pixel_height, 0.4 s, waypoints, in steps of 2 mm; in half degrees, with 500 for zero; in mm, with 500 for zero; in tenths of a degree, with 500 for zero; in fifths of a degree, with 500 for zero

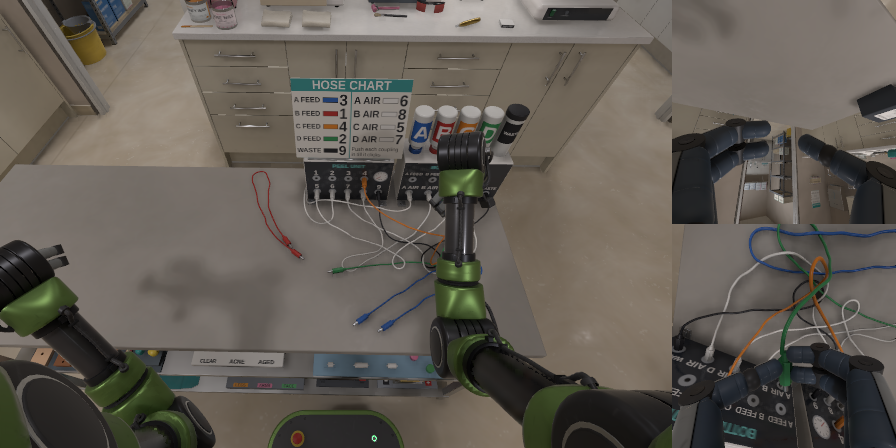R 276 628 497, -5 100 7, -85 -1 -52, 4, tips 0 -10 126, 12 11 130, -12 12 130. L -582 556 305, -33 72 61, -91 -6 -41, 27, tips 0 22 129, 12 -21 131, -12 -22 131. Base. Head 0 54. Camera 1615, 0 81 58, 100 0 0

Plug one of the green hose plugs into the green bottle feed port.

R476194483499548498496t500516489i500486492m500485491 L035261530500500500501t500500500i500500500m500500500 B500500500 E501500
